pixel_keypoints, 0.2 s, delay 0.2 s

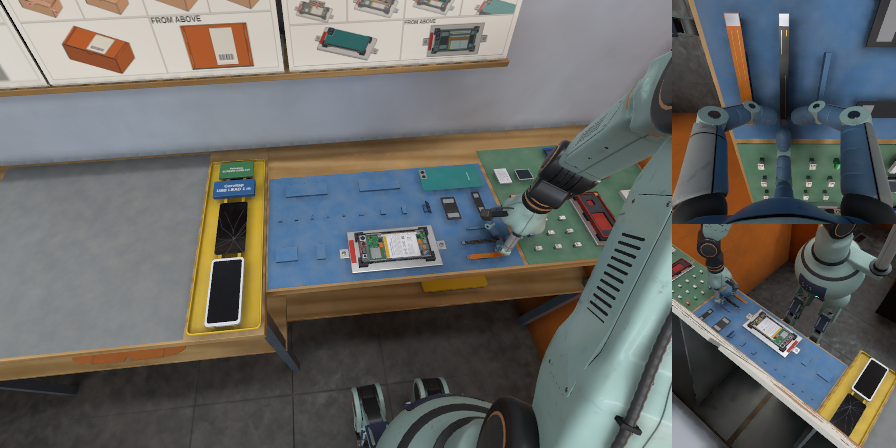R 392 37 755, -5 54 84, 41 -76 51, 19, tips 0 -17 132, 15 9 133, -15 8 132. Base. Camera 1488, 0 -53 -85

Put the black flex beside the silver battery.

R689480501660529505661515497t500506500i495497500m504498500
